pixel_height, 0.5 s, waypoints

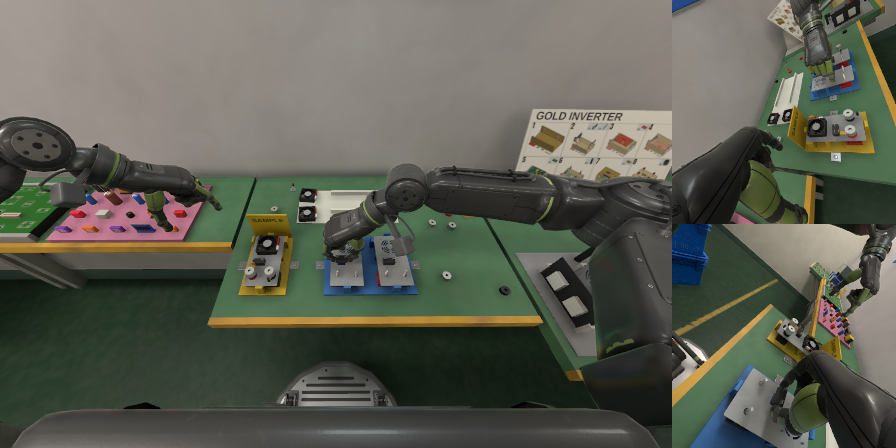R 14 445 272, 0 100 -1, -100 0 -1, 12, tips 15 28 124, 15 67 125, 7 43 67, -10 41 61, -22 40 54. L -303 355 319, 0 100 0, -81 0 -58, 59, tips 15 4 124, 15 -97 125, 7 -44 74, -10 -40 66, -21 -39 59. Base. Head 0 50. Camera 501, 0 77 64, 100 0 0

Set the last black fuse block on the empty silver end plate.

R341257053500500501488t501505499i501495499m500500500r500499500l501500500 L193215146500500500501t500501500i500500500m500500500r500500500l500500500 B500500500
